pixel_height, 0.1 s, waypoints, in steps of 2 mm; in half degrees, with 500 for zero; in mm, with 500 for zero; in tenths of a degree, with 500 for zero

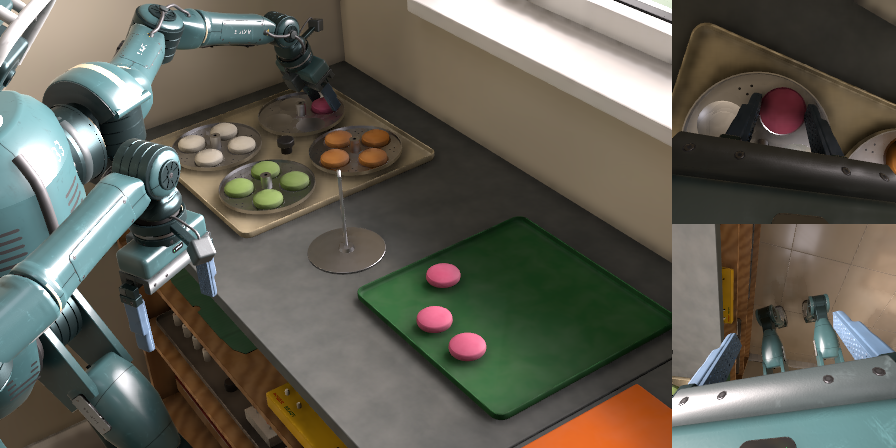R -271 830 1072, 0 100 0, -55 0 -84, 110. L -115 1034 2008, 33 90 29, 68 -1 -74, 52. Base. Camera 1824, -5 55 83, 100 9 0

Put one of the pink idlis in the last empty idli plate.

R176312497 L323099395500500500512 B500500499
